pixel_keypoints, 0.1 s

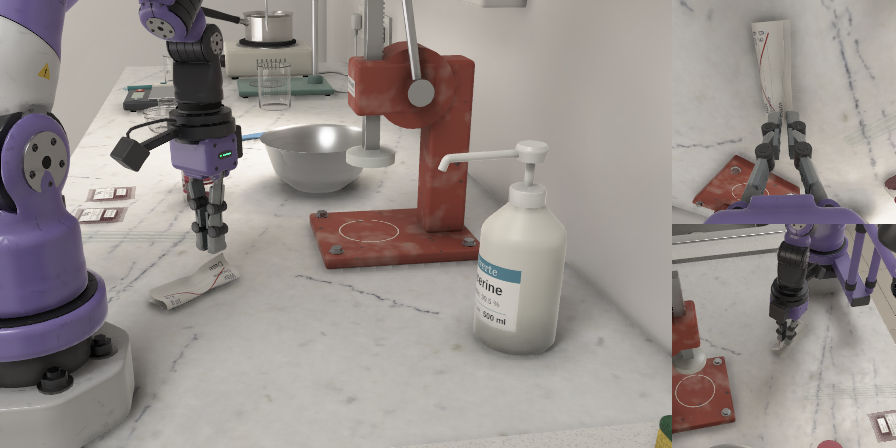R -137 15 820, 2 94 34, -79 -19 58, 5. Camera 355, 0 -93 -36

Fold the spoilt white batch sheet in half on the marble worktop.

R366362501385527500366518503
